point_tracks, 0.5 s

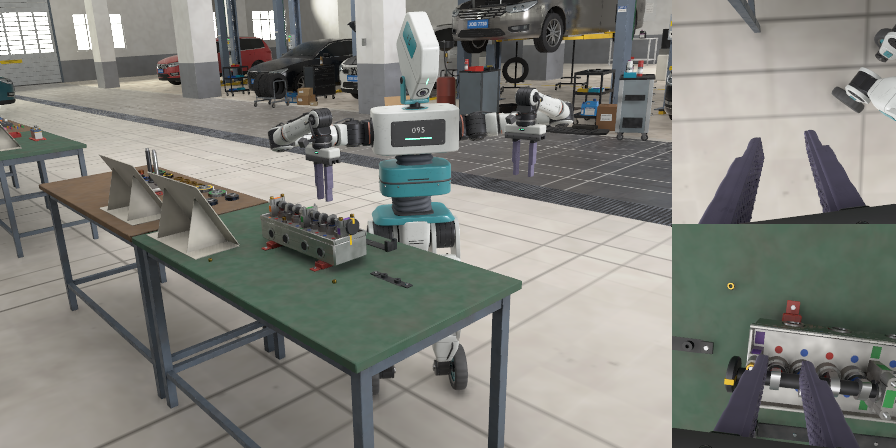R -37 -91 1973, 5 95 30, -63 -21 75, 34. L 654 -181 2073, 5 95 31, -72 -18 67, 44. Base. Camera 763, -5 -95 -30
0: (321.9, 160.0, 1.936)
1: (328.9, 197.0, 1.953)
2: (319.0, 194.2, 1.993)
10: (524.0, 136.9, 2.037)
11: (514.0, 170.0, 2.095)
12: (531.0, 172.2, 2.052)
base: (0.000, 0.000, 0.000)

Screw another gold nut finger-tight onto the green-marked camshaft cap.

0: (322.6, 159.5, 1.935)
1: (329.6, 196.5, 1.952)
2: (319.6, 193.7, 1.992)
10: (524.4, 136.7, 2.039)
11: (514.4, 169.9, 2.097)
12: (531.4, 172.1, 2.054)
base: (-0.015, -0.002, 0.226)
